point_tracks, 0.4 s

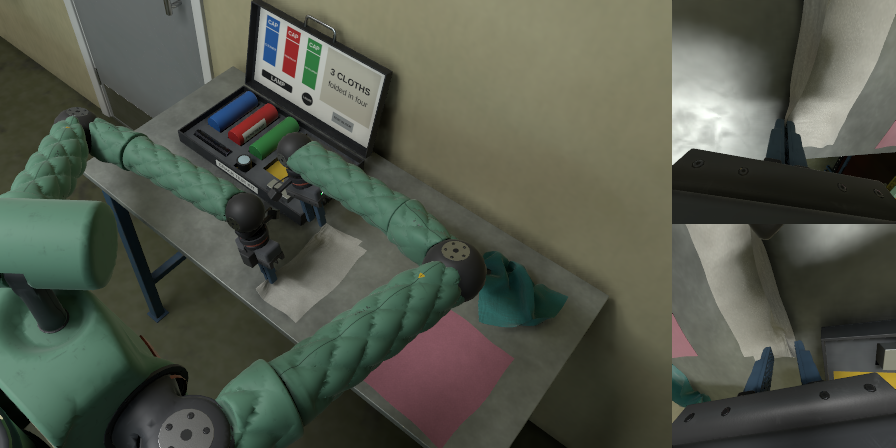R -50 -14 1588, 20 74 64, -74 -31 59, 30. L -158 128 1528, 21 74 64, 74 31 -60, 2. Base. Camera 1317, 3 -61 -79
0: (303.8, 180.2, 1.511)
1: (322.3, 220.5, 1.573)
2: (307.9, 214.4, 1.603)
10: (255.5, 240.2, 1.451)
11: (272.7, 277.5, 1.521)
12: (266.6, 274.3, 1.535)
base: (0.000, 0.000, 0.000)

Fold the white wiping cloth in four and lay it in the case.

0: (307.4, 182.7, 1.503)
1: (326.7, 220.7, 1.575)
2: (308.0, 211.8, 1.606)
10: (255.3, 240.2, 1.451)
11: (273.0, 277.8, 1.520)
12: (266.0, 274.1, 1.535)
